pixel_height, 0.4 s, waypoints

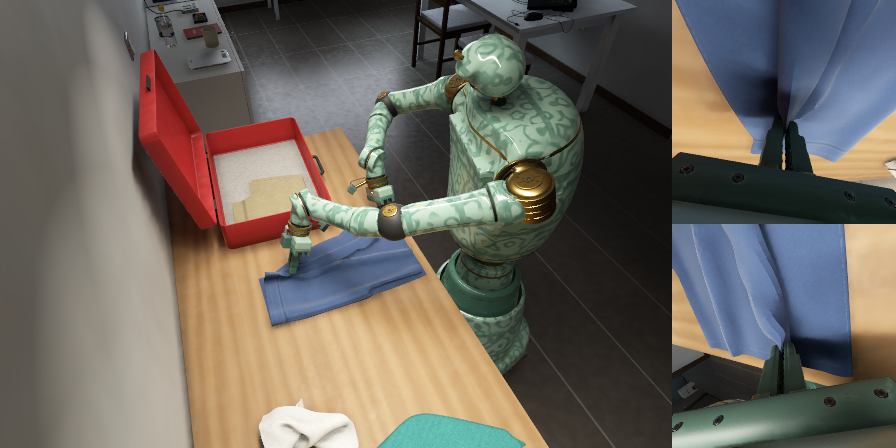R 116 1040 1072, 19 87 -47, -35 50 79, 4. L -175 1045 890, -23 91 -35, 39 -24 -89, 5. Base. Camera 1080, -3 70 72, 100 4 0

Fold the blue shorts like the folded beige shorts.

R384221038499500500496 L291268034499500500502 B500500500
